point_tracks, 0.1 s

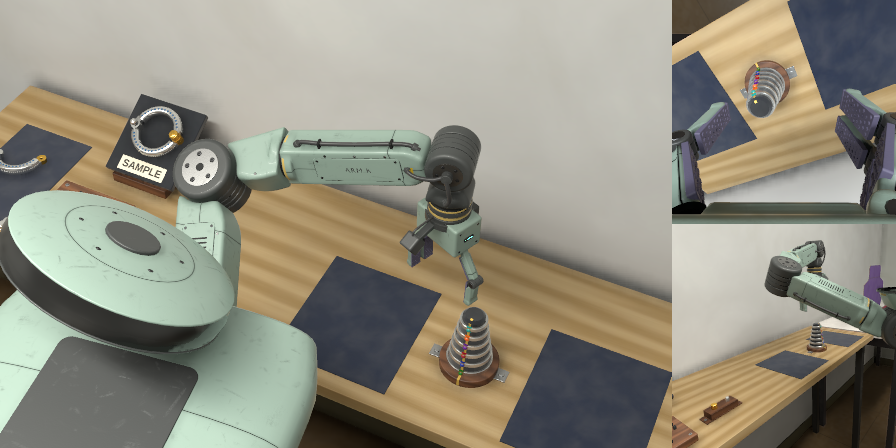R 167 81 1610, 3 69 72, -62 -55 56, 101. Base. Camera 2246, -2 -70 -72
0: (447.5, 221.3, 1.524)
1: (471.2, 298.8, 1.577)
2: (417.6, 253.2, 1.644)
base: (0.000, 0.000, 0.000)

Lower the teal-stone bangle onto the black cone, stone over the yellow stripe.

0: (442.8, 218.7, 1.523)
1: (468.0, 298.5, 1.573)
2: (410.7, 249.7, 1.645)
